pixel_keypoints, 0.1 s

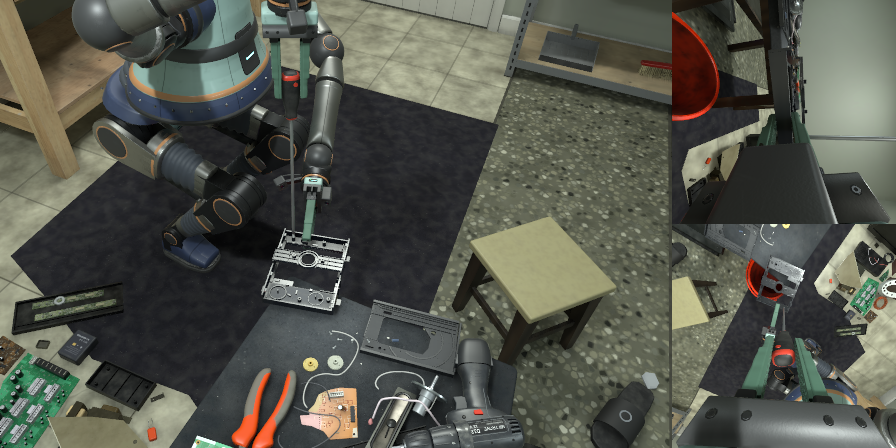R -74 -219 881, -4 70 71, -99 4 -10, 30. L -61 33 1141, -8 82 -56, 0 -56 -83, 20. Camera 865, 4 -69 -73

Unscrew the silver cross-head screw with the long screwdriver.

R452194502464295507443305496 L477454500470517506470524492
